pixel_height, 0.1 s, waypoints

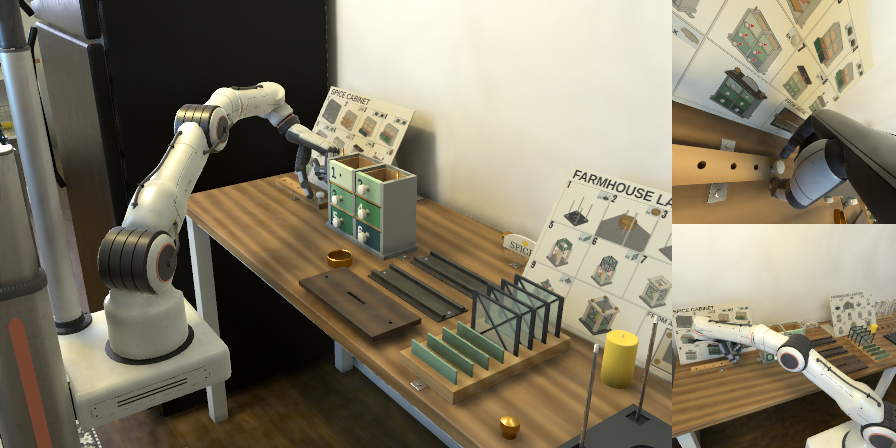R -58 651 1770, 1 94 -34, 100 0 3, 21, tips 21 37 176, 21 97 178, 9 61 105, -14 57 94, -30 55 85. Base. Camera 694, -1 39 92, 100 2 0

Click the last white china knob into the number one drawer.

R320191043501501499483t500512500i501488500m500500500r500500499l501500499 B501499500
